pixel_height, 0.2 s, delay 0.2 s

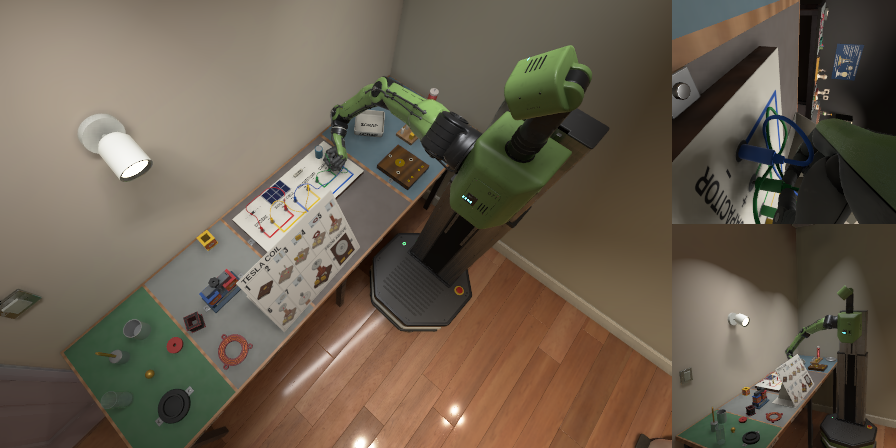R -24 1183 828, -66 53 -53, 62 -1 -78, 0, tips 16 39 104, 19 53 106, 7 45 63, -10 42 56. Base. Camera 1238, 1 90 44, 100 -1 0

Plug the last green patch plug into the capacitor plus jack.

R326168044501506499501t504517490i504482488m500500500r500500500 B500500500
